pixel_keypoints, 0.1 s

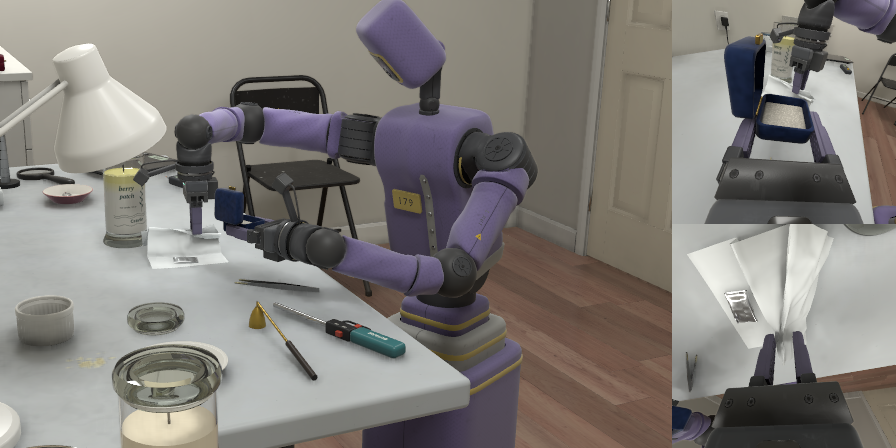R -262 3 1818, -2 96 29, -25 -28 93, 20. L -153 5 1662, -77 -19 61, 64 -20 74, 54. Camera 575, 2 -96 -28

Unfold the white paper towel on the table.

R359408500 L462524500423497498397508502
